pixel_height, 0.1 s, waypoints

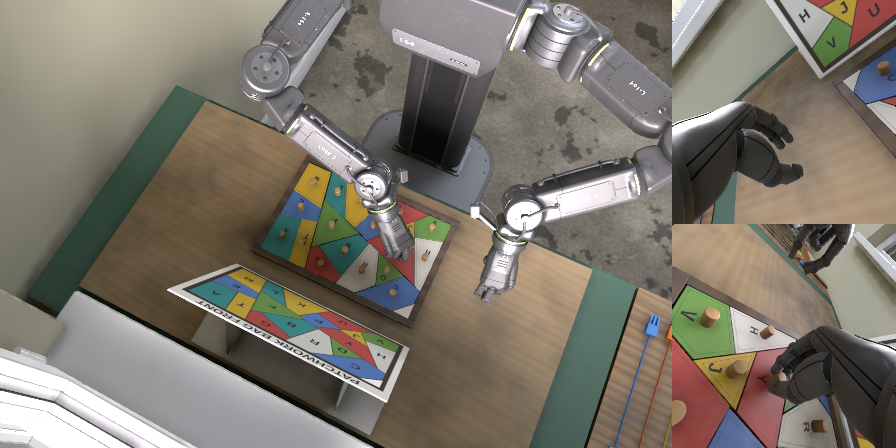R 116 1240 451, -5 99 -9, 58 -4 -81, 7, tips 13 29 105, 20 47 105, 5 49 107, -8 31 53, -18 33 46. L 284 1181 357, 0 100 0, 29 0 96, 27, tips 13 -20 105, 20 -59 105, 5 -59 105, -8 -34 56, -18 -33 50. Base. Camera 1280, -1 92 38, 100 1 0

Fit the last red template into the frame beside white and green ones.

R396249040501500500504t500498500i500502500m500501500r500501500l500500500 L483282099500500500501t500500500m500500501r500501499l500500500 B501499500
